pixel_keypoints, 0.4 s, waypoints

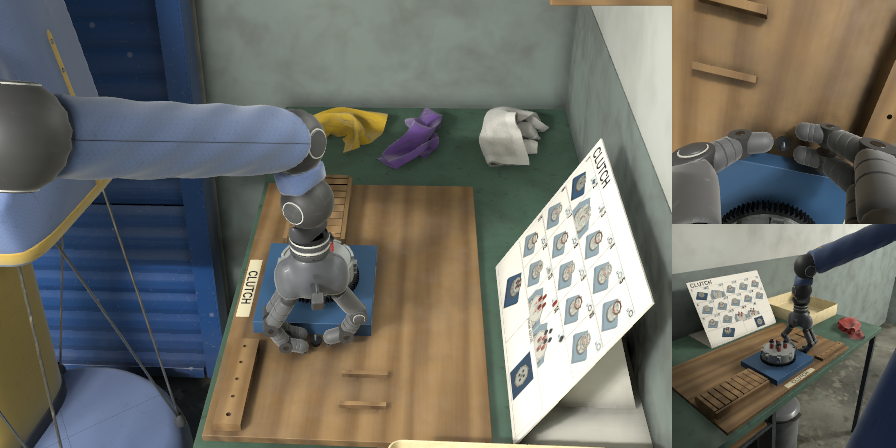R -32 187 1494, 3 83 56, -100 7 -5, 24, tips 0 -24 158, 15 22 160, -15 23 160. Base. Camera 1805, -3 -83 -56

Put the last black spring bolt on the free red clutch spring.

R476591503492679503467682503t500500500i500499499m500500500 B500500500
